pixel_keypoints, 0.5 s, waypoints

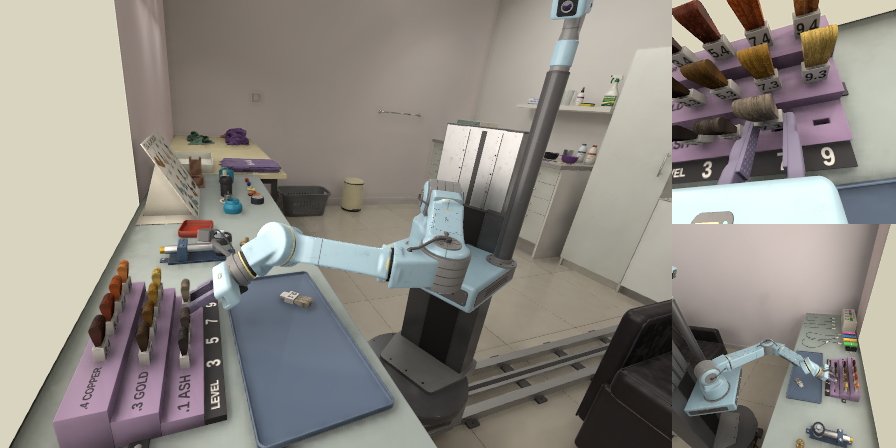R -275 140 621, -85 51 -15, -36 -35 86, 28. Base. Camera 1215, 9 -93 -35

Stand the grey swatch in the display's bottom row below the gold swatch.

R412565505357624511357607499 B500500500
